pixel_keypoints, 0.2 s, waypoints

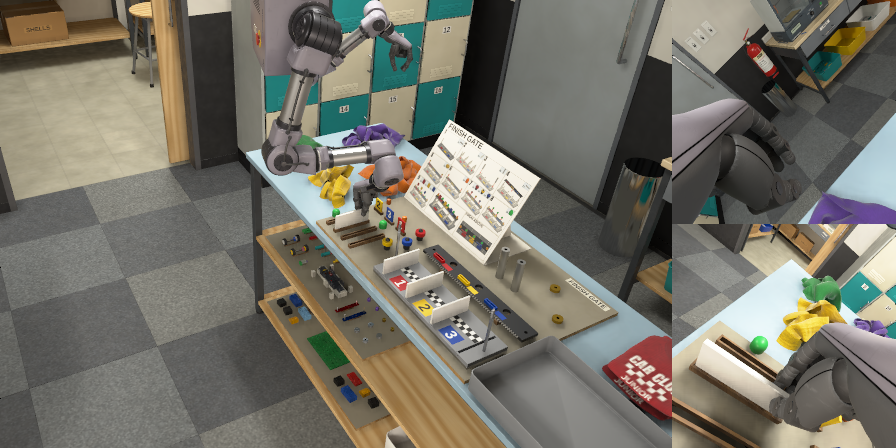R 82 -42 2078, -4 82 57, -49 -51 71, 2, tips 15 37 124, 21 54 126, 5 54 125, -11 41 65, -27 38 58. L 232 -573 2401, -4 82 57, -97 10 -22, 17, tips 15 -31 124, 22 -62 126, 5 -63 125, -11 -40 66, -27 -38 59. Base. Camera 1203, 4 -82 -57

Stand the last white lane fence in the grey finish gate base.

R527428498526478500524475497t502517494i499491496m500493496r500500497l500500498 L565217500556266499568265500t500500500i500500500m500500500r500500499l500500500
